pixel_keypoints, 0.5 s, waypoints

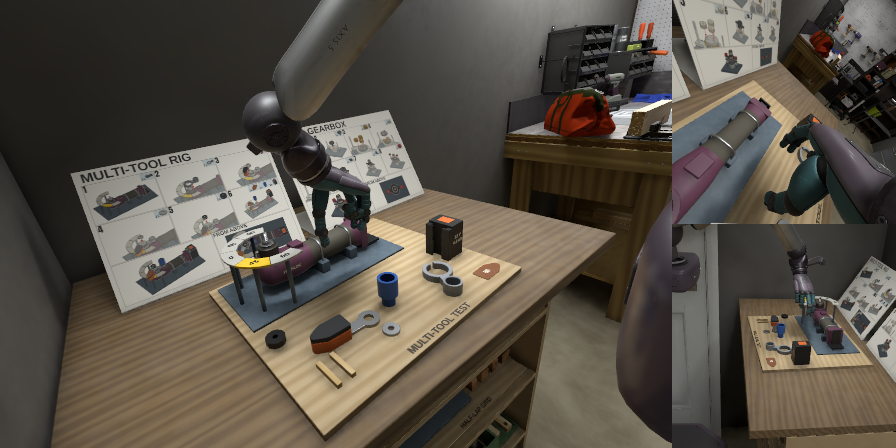R 11 12 587, 11 91 40, 72 -35 60, 67, tips 15 6 124, 24 88 126, 6 88 125, -10 40 66, -21 39 60. Base. Camera 373, -12 -91 -40

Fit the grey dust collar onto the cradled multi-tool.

R564440523542534575590529471t500500500i500500500m500500500r500500500l500500500 B500500500
